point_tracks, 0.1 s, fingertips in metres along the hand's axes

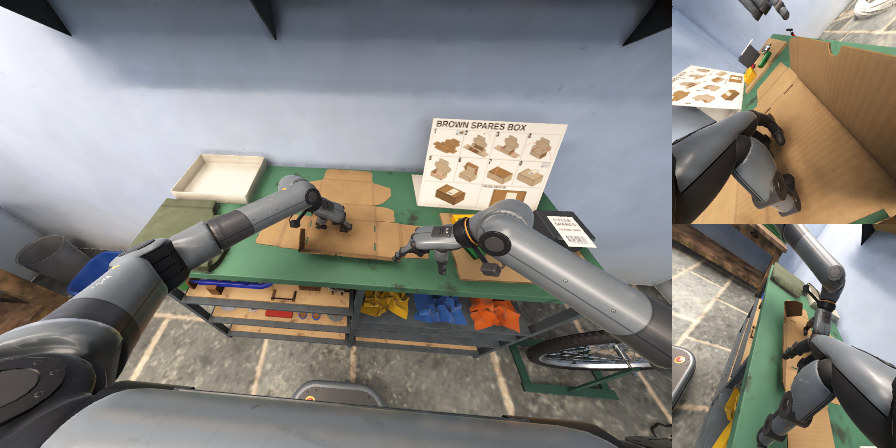R 215 98 582, 0 65 76, -90 -33 28, 70, tips 16 -12 122, 29 105 124, 6 44 77, -13 40 69. L -8 16 777, 2 50 87, -100 -1 3, 27, tips 17 -16 108, 27 -75 108, 6 -44 75, -13 -40 67. Base. Head 4 50. Camera 608, 0 -64 -76
0: (433.0, 232.4, 0.490)
1: (435.6, 267.6, 0.569)
2: (400.7, 254.5, 0.594)
3 thumb: (0.016, -0.012, 0.122)
4 index: (0.029, 0.105, 0.124)
5 middle: (0.006, 0.044, 0.077)
6 ring: (-0.013, 0.040, 0.069)
10: (331.6, 208.4, 0.673)
11: (325.9, 227.5, 0.778)
12: (339.5, 227.7, 0.777)
13 thumb: (0.017, -0.016, 0.108)
14 index: (0.027, -0.075, 0.108)
15 middle: (0.006, -0.044, 0.075)
16 ring: (-0.013, -0.040, 0.067)
base: (0.000, 0.000, 0.000)
head: (0.071, 0.874)

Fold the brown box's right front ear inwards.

0: (432.4, 231.9, 0.494)
1: (435.0, 267.0, 0.572)
2: (400.5, 254.2, 0.598)
3 thumb: (0.017, -0.012, 0.122)
4 index: (0.028, 0.102, 0.125)
5 middle: (0.006, 0.044, 0.076)
6 ring: (-0.013, 0.040, 0.067)
10: (331.3, 212.1, 0.688)
11: (324.8, 230.4, 0.792)
12: (338.9, 230.8, 0.791)
13 thumb: (0.017, -0.016, 0.109)
14 index: (0.027, -0.081, 0.113)
base: (0.000, 0.000, 0.001)
